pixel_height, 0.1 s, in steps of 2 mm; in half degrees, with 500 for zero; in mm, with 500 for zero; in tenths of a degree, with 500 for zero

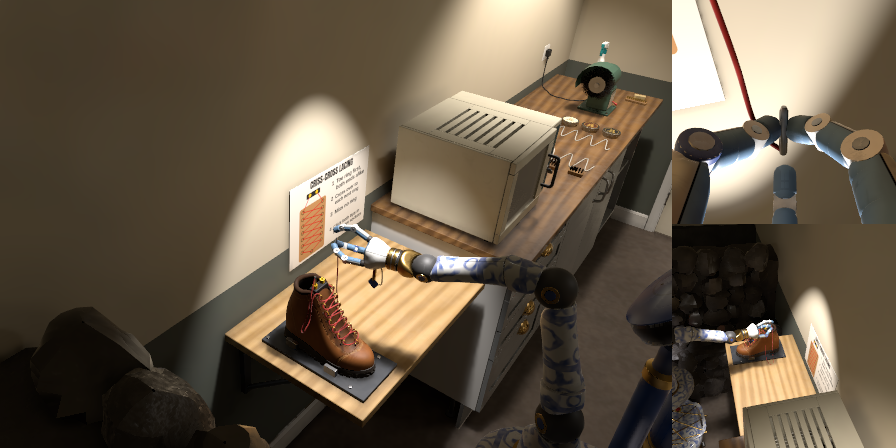R 49 926 1330, -91 2 42, -35 -61 -71, 24, tips 0 -11 147, 9 5 147, -33 20 149. Base. Camera 2038, 3 54 84, 100 -5 0

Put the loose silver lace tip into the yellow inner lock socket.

R332250553511490497485t500503499i496496498m500500500 B500500500
